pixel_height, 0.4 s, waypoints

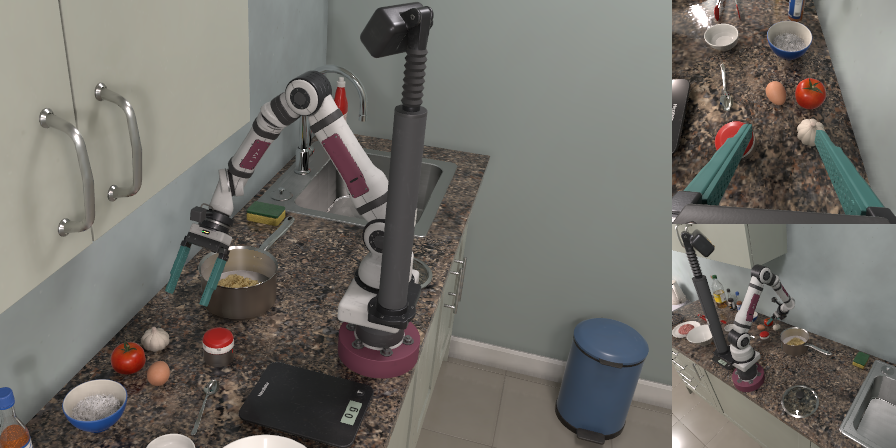R -265 822 1183, -31 76 -57, -88 0 47, 76. Camera 949, 2 48 88, 100 -4 0

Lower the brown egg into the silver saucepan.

R180302117501484500497
